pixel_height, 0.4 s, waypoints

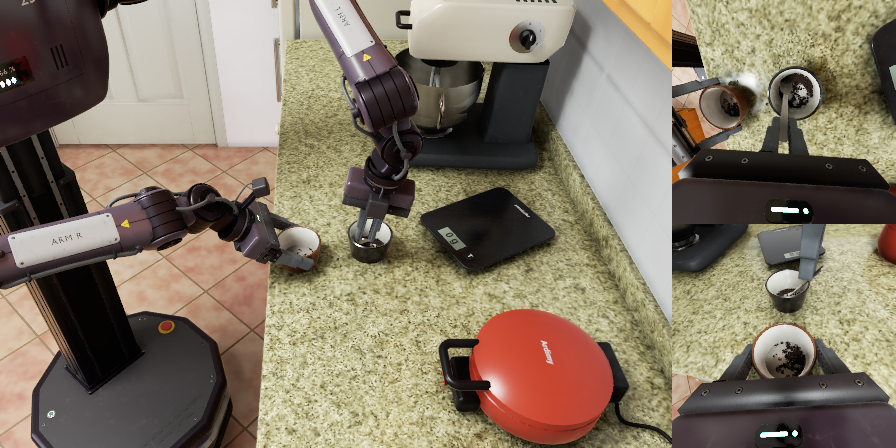R -53 727 729, 75 62 23, 30 0 -96, 83. L 66 682 719, -16 99 4, 98 16 -11, 11. Camera 762, 1 68 74, 100 -2 0

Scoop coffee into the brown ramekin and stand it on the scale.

R298244035500500500487 L360230079502534502489
